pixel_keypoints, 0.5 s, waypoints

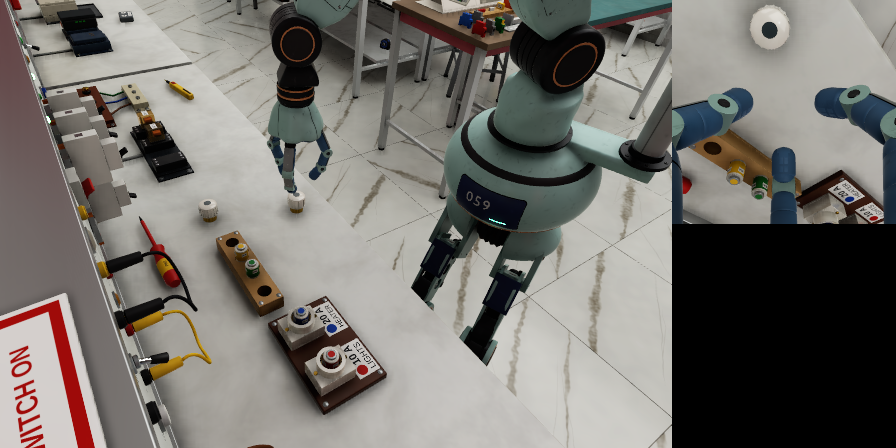R -73 -89 825, -5 75 66, 76 46 -46, 47, tips 0 -32 147, 27 16 146, -28 16 147. Base. Camera 607, 5 -74 -67

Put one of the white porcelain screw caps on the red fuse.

R458355580446428565473441583t500500500i499500500m500500500 B499500500
